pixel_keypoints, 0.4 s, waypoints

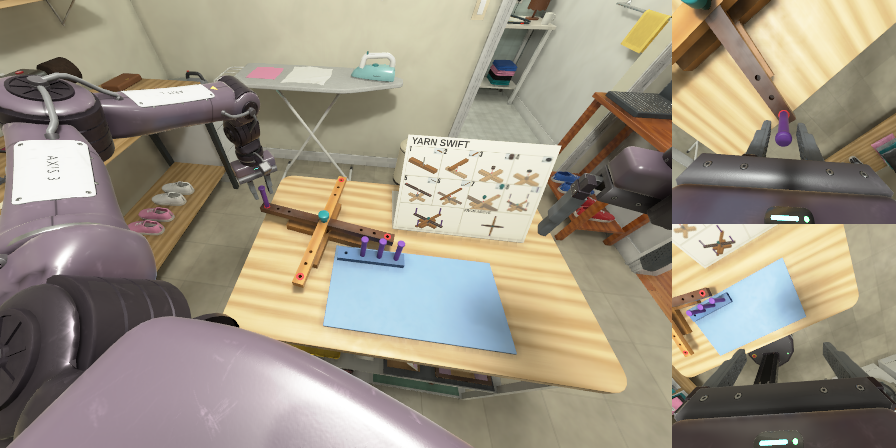R 356 25 322, 0 63 77, 88 37 -30, 110. L -227 -98 734, 0 63 78, -83 43 -35, 36. Base. Head 28 51. Camera 641, 0 -63 -78

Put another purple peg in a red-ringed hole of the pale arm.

R859420500 L415385448418442456433433453 B500500500
